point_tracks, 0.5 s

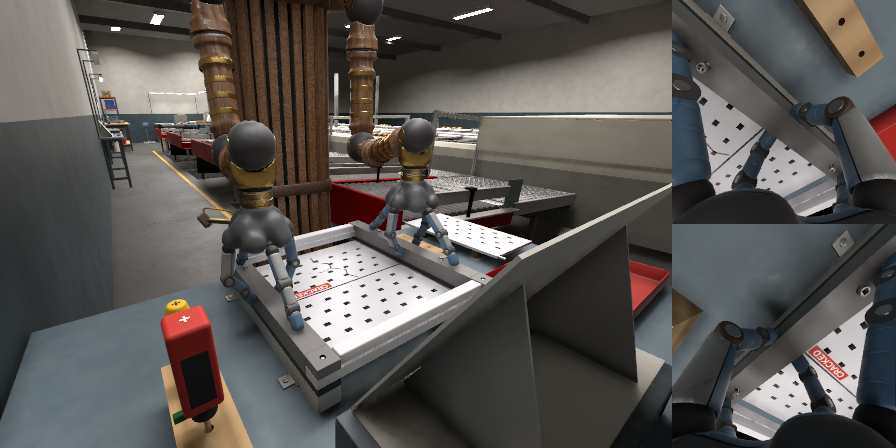R -142 134 623, 0 94 34, 83 -19 53, 34, tips 0 -26 178, 140 0 162, 0 27 178, -142 0 161. L 190 59 835, 0 94 33, 83 -19 53, 34, tips 0 27 178, 142 0 161, 0 -27 178, -142 0 160. Base. Camera 420, 0 -94 -33
0: (258.5, 234.5, 0.582)
1: (250.3, 294.9, 0.608)
2: (276.0, 286.8, 0.637)
3: (0.000, -0.026, 0.178)
4: (0.140, 0.000, 0.162)
5: (0.000, 0.027, 0.178)
6: (-0.142, 0.000, 0.161)
10: (409.8, 201.4, 0.794)
11: (413.5, 242.7, 0.849)
12: (399.1, 247.4, 0.820)
13: (0.000, 0.027, 0.178)
14: (0.142, 0.000, 0.161)
15: (0.000, -0.027, 0.178)
16: (-0.142, 0.000, 0.160)
base: (0.000, 0.000, 0.000)

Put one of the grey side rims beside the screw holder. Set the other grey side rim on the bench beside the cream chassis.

0: (257.8, 229.8, 0.579)
1: (253.4, 289.7, 0.609)
2: (272.1, 283.9, 0.629)
3: (0.000, -0.003, 0.165)
4: (0.131, 0.000, 0.170)
5: (0.000, -0.006, 0.158)
6: (-0.134, 0.000, 0.167)
10: (410.0, 198.1, 0.791)
11: (411.7, 240.4, 0.842)
12: (401.4, 243.6, 0.821)
13: (0.000, 0.003, 0.165)
14: (0.130, 0.000, 0.170)
15: (0.000, 0.005, 0.158)
16: (-0.133, 0.000, 0.167)
